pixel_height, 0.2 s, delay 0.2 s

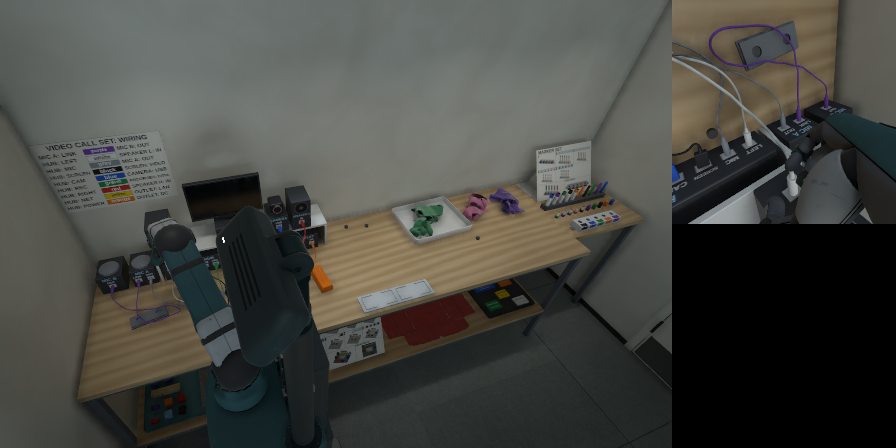R -616 1062 1014, 14 60 79, -77 56 -29, 19, tips 17 23 107, 17 71 108, 6 44 74. Base. Camera 1282, 2 66 75, 100 -3 0

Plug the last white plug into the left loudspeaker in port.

R188254207508498496501t500500500i501501500m500500500 B500500500
